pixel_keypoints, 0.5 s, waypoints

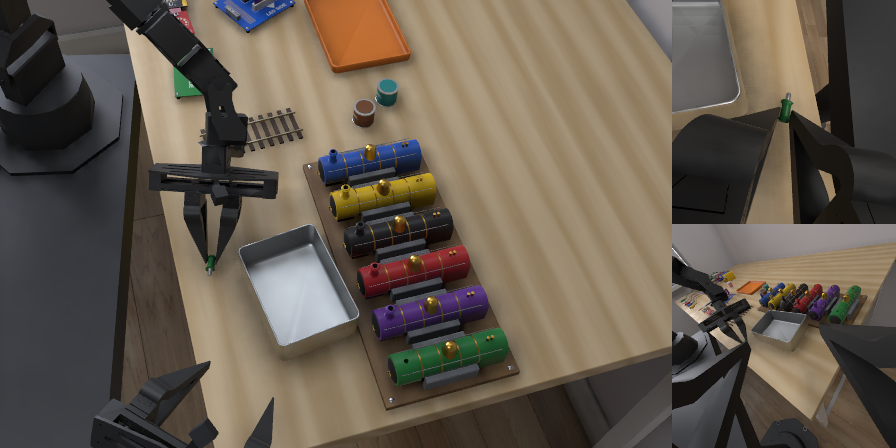R -93 153 698, 41 -48 78, 87 46 -18, 66. L -152 35 945, -7 96 28, -100 -7 -2, 10. Camera 836, 5 -55 -83

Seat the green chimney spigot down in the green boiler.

R319881500357716500437786500 L387373460374521463394526457
